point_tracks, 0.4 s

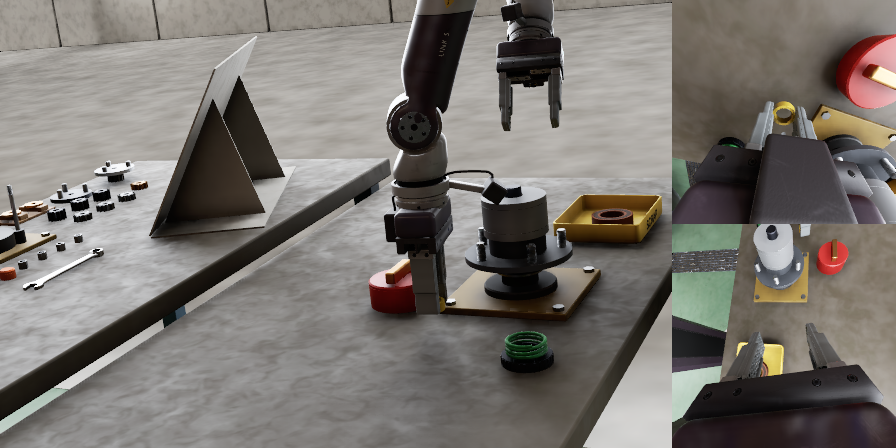R 286 -156 1650, -7 92 -39, -96 5 29, 60. L 118 92 1385, 11 96 27, 30 -29 91, 30. Base. Camera 520, -12 -96 -27
0: (529.3, 47.3, 1.696)
1: (556.5, 115.3, 1.639)
2: (502.1, 119.3, 1.661)
10: (421.5, 204.2, 1.352)
11: (435.1, 290.4, 1.408)
12: (425.8, 304.8, 1.362)
base: (0.000, 0.000, 0.000)

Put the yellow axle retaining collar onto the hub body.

0: (529.7, 47.1, 1.696)
1: (556.9, 115.1, 1.639)
2: (502.4, 119.1, 1.661)
10: (428.6, 123.7, 1.341)
11: (441.4, 214.8, 1.392)
12: (434.1, 224.3, 1.356)
